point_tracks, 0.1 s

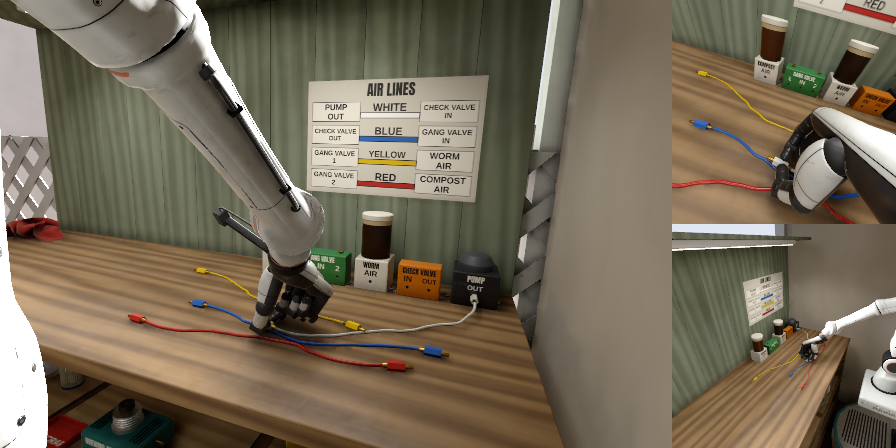R -127 197 680, -38 89 27, 41 -10 91, 0, tips 25 49 155, 26 77 157, 10 64 89, -14 60 80, -31 59 72. Base. Camera 329, 4 -98 -19
0: (290.0, 272.7, 0.648)
1: (265.3, 328.0, 0.671)
2: (271.3, 324.2, 0.689)
3: (0.025, 0.049, 0.155)
4: (0.026, 0.077, 0.157)
5: (0.010, 0.064, 0.089)
6: (-0.014, 0.060, 0.080)
7: (-0.031, 0.059, 0.072)
base: (0.000, 0.000, 0.000)

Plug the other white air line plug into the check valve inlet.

0: (289.9, 271.6, 0.647)
1: (265.3, 326.9, 0.670)
2: (271.4, 323.2, 0.688)
3: (0.028, 0.074, 0.142)
4: (0.031, 0.053, 0.142)
6: (-0.015, 0.062, 0.079)
7: (-0.031, 0.060, 0.072)
